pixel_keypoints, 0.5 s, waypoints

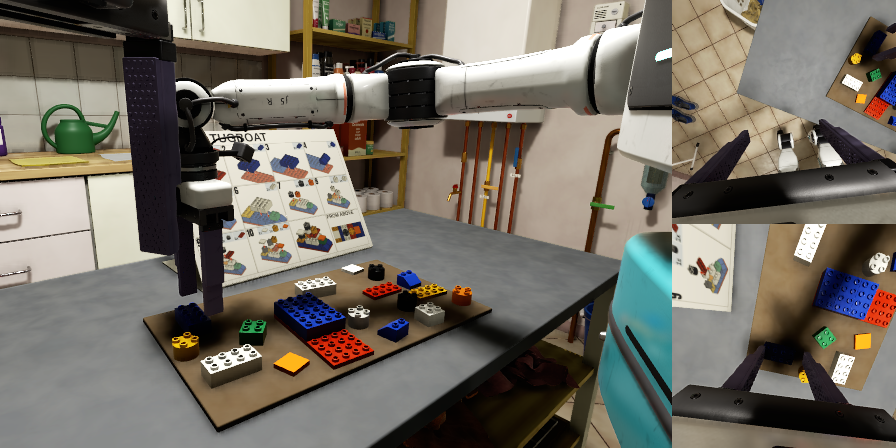R -191 100 609, -2 97 26, 67 21 -71, 70. L -138 23 219, -3 96 26, 32 -24 92, 128. Base. Camera 318, 3 -97 -26

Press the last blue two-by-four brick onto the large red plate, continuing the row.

R350484504346591509366625500 L191181500328511500095673500 B500500500
